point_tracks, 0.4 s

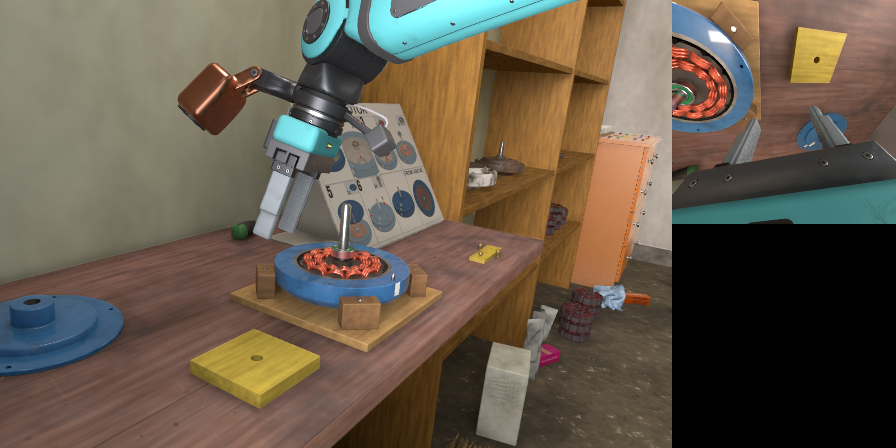R -68 0 616, -36 92 16, -24 7 -97, 70. Camera 297, 7 -96 -26
0: (313.3, 126.0, 0.597)
1: (289.3, 220.4, 0.660)
2: (262.6, 225.6, 0.573)

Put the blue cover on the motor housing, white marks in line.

0: (210.4, 129.0, 0.588)
1: (182.5, 224.2, 0.641)
2: (161.3, 232.4, 0.552)
